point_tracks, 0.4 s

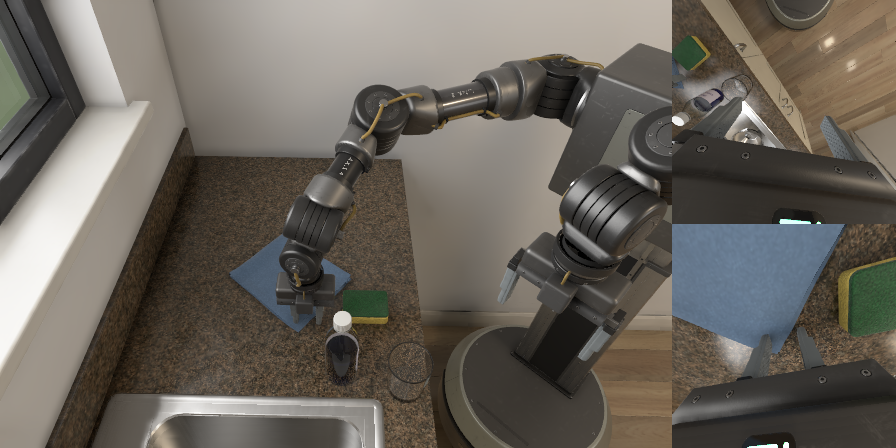R -59 194 976, -2 70 72, 100 4 -2, 36. L 282 131 632, -1 70 72, 69 52 -50, 110. Camera 850, 1 -70 -72
0: (304.7, 280.9, 0.890)
1: (293.0, 315.4, 0.976)
2: (320.0, 316.5, 0.975)
10: (577.6, 263.2, 0.546)
11: (590.5, 351.3, 0.600)
12: (502.1, 291.2, 0.665)

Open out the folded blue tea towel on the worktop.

0: (304.6, 278.3, 0.886)
1: (293.4, 312.9, 0.973)
2: (318.4, 314.6, 0.971)
10: (576.7, 263.2, 0.547)
11: (589.8, 351.3, 0.600)
12: (501.5, 291.3, 0.665)
